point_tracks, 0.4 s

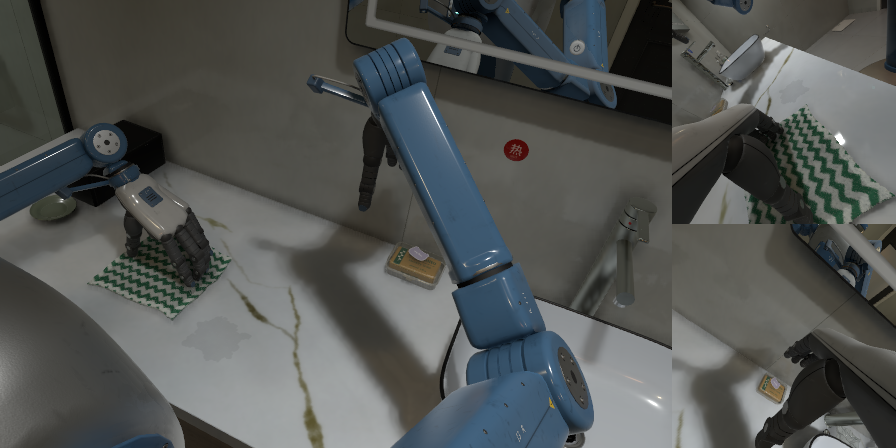R 85 -83 938, -9 78 62, 43 -53 73, 136, tips 21 -15 175, 30 148 177, 6 149 178, -18 150 173, -40 147 146. L -380 87 1104, -8 77 63, -89 -33 30, 136, tips 21 16 175, 30 -149 177, 6 -149 178, -18 -150 173, -40 -147 146. Camera 811, 9 -78 -62
0: (391.2, 119.3, 0.863)
1: (364.7, 199.0, 0.881)
2: (395.5, 159.4, 0.995)
3: (0.021, -0.015, 0.175)
4: (0.030, 0.148, 0.177)
5: (0.006, 0.149, 0.178)
6: (-0.018, 0.150, 0.173)
7: (-0.040, 0.147, 0.146)
10: (152.5, 220.1, 1.028)
11: (132.8, 250.5, 1.127)
12: (189.6, 276.0, 1.080)
13: (0.021, 0.016, 0.175)
14: (0.030, -0.149, 0.177)
15: (0.006, -0.149, 0.178)
16: (-0.018, -0.150, 0.173)
17: (-0.040, -0.147, 0.146)

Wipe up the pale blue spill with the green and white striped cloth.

0: (374.1, 127.2, 0.871)
1: (351.4, 203.9, 0.894)
2: (377.9, 167.9, 0.996)
3: (0.021, -0.002, 0.176)
4: (0.030, 0.135, 0.178)
5: (0.006, 0.135, 0.178)
6: (-0.018, 0.136, 0.173)
7: (-0.040, 0.138, 0.150)
10: (150.3, 211.3, 1.017)
11: (130.2, 244.0, 1.111)
12: (187.2, 266.7, 1.072)
13: (0.021, 0.006, 0.176)
14: (0.030, -0.142, 0.178)
15: (0.006, -0.141, 0.178)
16: (-0.018, -0.143, 0.173)
17: (-0.040, -0.142, 0.149)
